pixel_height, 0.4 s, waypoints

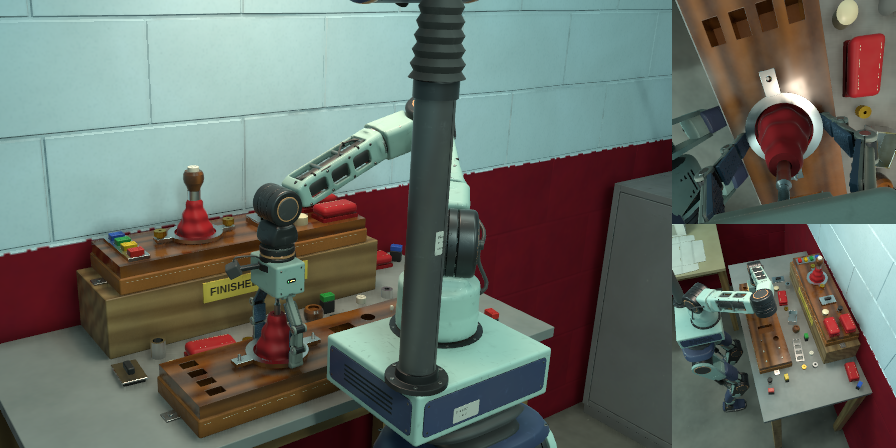R -93 676 1281, 0 100 0, -58 0 81, 117. Base. Camera 751, 1 32 95, 100 -3 0

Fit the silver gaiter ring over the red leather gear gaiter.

R276347075500500500515 B500500500
